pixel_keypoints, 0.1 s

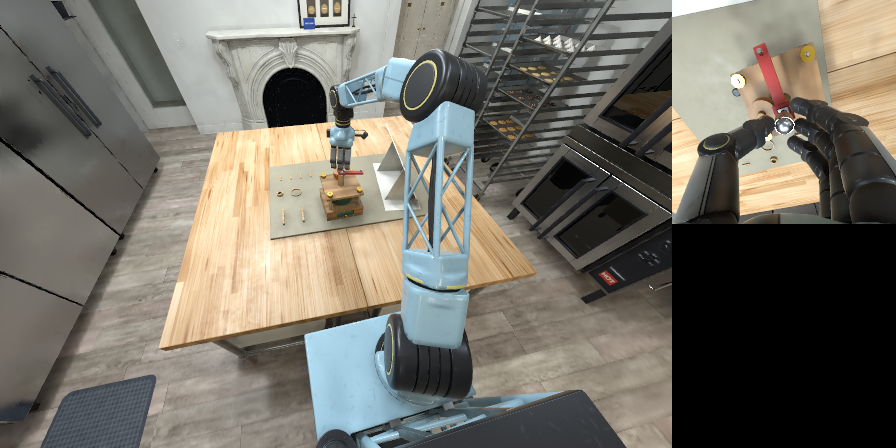R 25 -275 1011, -1 64 77, -15 76 -63, 24, tips 0 -24 176, 30 16 178, 0 23 178, -30 16 178. Base. Camera 1791, 0 -64 -77

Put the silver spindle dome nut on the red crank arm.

R505374508504407503504413512t500502500i500500500m500495499r500500500 B500500500
